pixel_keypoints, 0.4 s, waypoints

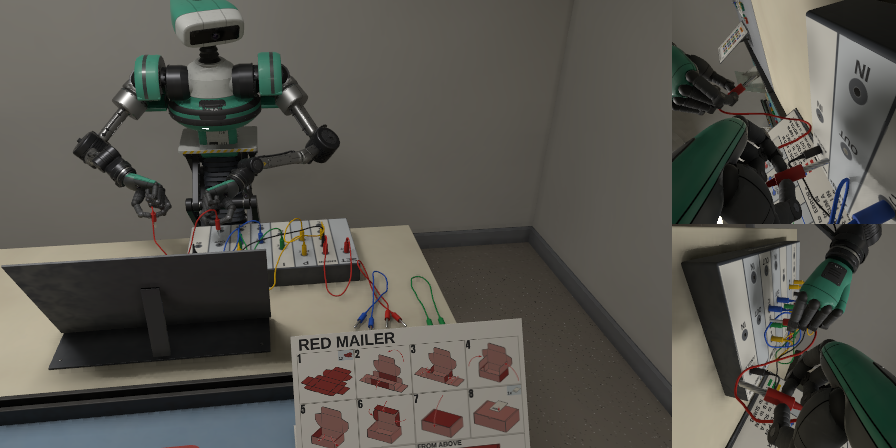R -504 -15 1622, 23 91 -33, 96 -15 25, 2, tips 18 34 106, 18 57 107, 7 45 62, -10 43 56, -22 42 51. L -338 2 1653, 12 81 -57, 99 -9 9, 2, tips 19 -34 106, 19 -56 108, 6 -45 62, -10 -43 56, -22 -42 51. Base. Camera 924, 0 -88 -48

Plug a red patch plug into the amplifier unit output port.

R314437502317494503322493502t500504498i501495497m500500500r500500500l501499501 L380456503384505503379505504t501490495i503512492m500500500r501501501l501501501 B500500499
